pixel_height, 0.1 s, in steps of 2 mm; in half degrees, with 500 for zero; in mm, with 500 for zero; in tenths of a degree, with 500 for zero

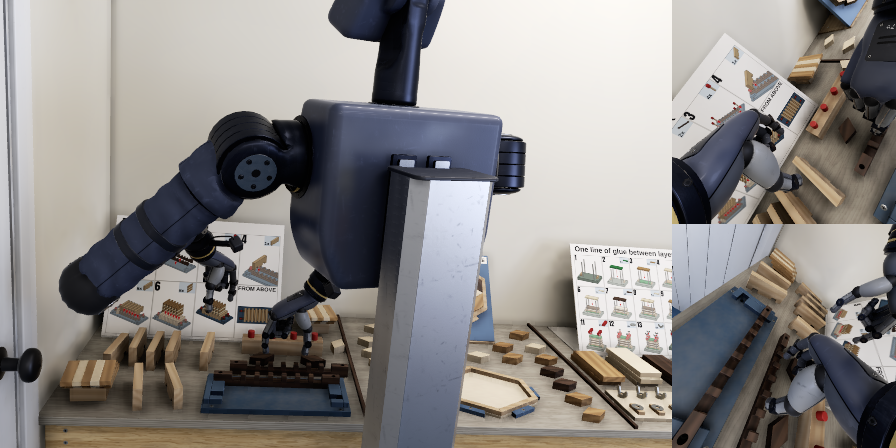R -61 570 1240, 1 100 0, -100 1 -6, 47, tips 15 5 124, 15 89 126, 6 44 75, -10 41 66, -22 39 60. L -219 499 1309, 0 100 0, -39 0 -92, 47, tips 15 -5 124, 15 -89 125, 6 -43 74, -10 -40 66, -21 -39 60. Base. Camera 1491, 2 22 98, 100 -9 0

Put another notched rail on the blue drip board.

R283354453500495501500t500500500i500500500m500500500r499500500l500500500 L220300496500500500501t500500500i500500500m500500500r500500500l500500500 B500500500
